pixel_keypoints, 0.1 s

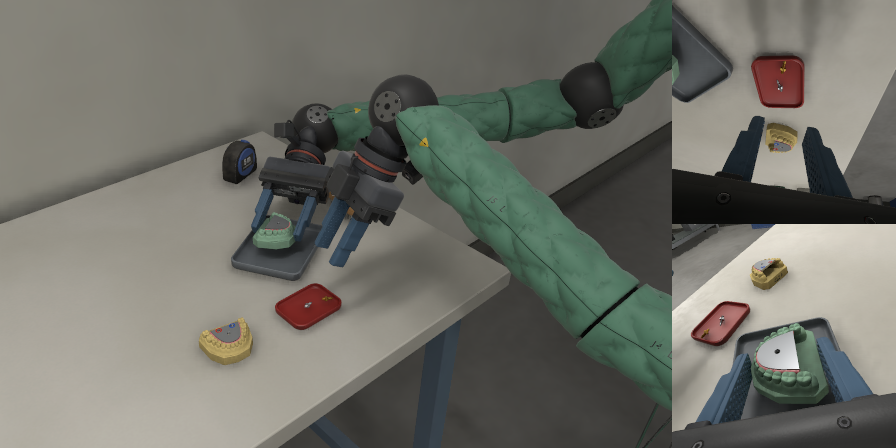R -92 7 1039, -28 83 -49, -95 -18 24, 60. L -5 33 889, -43 84 32, 43 51 -75, 37. Camera 629, 2 -83 -56

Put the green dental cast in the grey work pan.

R464418501462512503421501500 L546410476515546475495510480
